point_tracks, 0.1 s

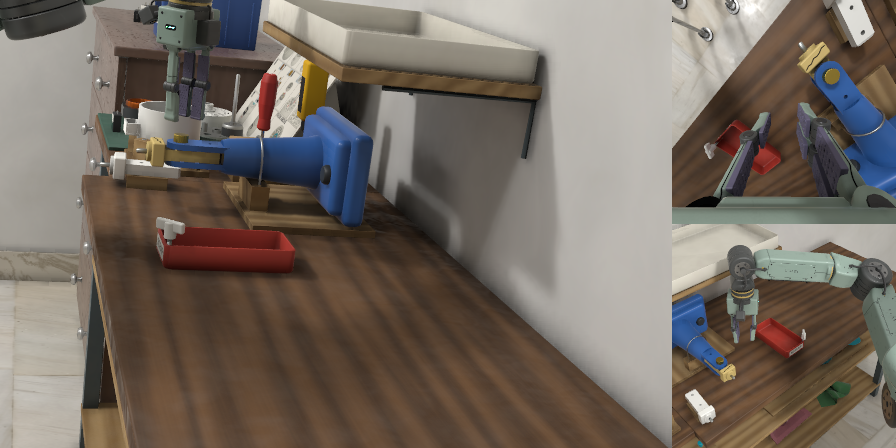R -230 -174 1593, -12 95 29, 49 -19 85, 34. Camera 471, 13 -95 -27
0: (187.5, 25.5, 1.559)
1: (169.8, 108.0, 1.570)
2: (191.7, 104.4, 1.616)

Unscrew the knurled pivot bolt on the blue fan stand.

0: (189.2, 21.9, 1.608)
1: (171.6, 101.9, 1.618)
2: (192.8, 98.8, 1.664)
